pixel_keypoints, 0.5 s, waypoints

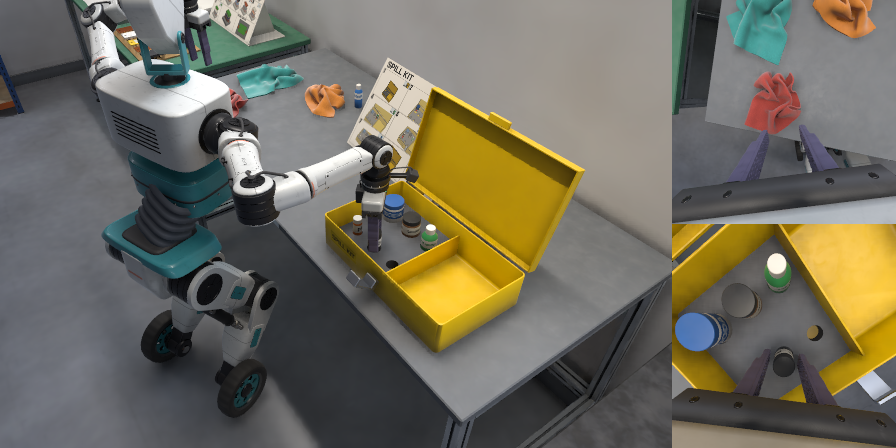R 98 38 1381, 4 76 64, -18 64 -75, 50. L -445 -545 1812, 6 71 70, 81 38 -45, 56. Base. Camera 994, -1 -76 -65

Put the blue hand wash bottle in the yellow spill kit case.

R536419473537466475536493474 B500500500
